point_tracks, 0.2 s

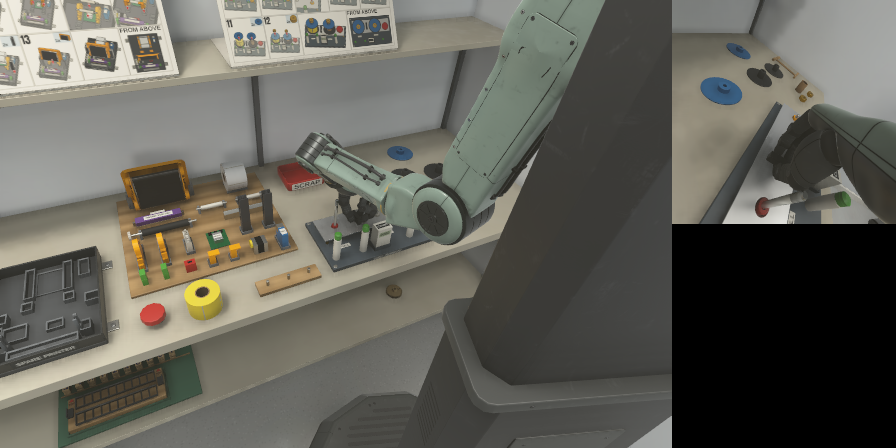R 55 -24 1081, -3 73 68, 91 -25 32, 12, tips 18 40 148, 30 70 150, 7 71 150, -13 52 67. Base. Camera 747, 6 -74 -67
0: (359.5, 176.6, 0.999)
1: (350.6, 215.2, 1.076)
2: (361.5, 212.2, 1.086)
3: (0.018, 0.040, 0.148)
4: (0.030, 0.070, 0.150)
5: (0.007, 0.071, 0.150)
6: (-0.013, 0.052, 0.067)
base: (0.000, 0.000, 0.000)

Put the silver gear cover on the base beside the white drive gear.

0: (359.5, 176.7, 1.000)
1: (348.9, 215.8, 1.075)
2: (363.1, 211.9, 1.088)
3: (0.019, 0.035, 0.148)
4: (0.030, 0.076, 0.150)
5: (0.007, 0.075, 0.150)
6: (-0.013, 0.049, 0.074)
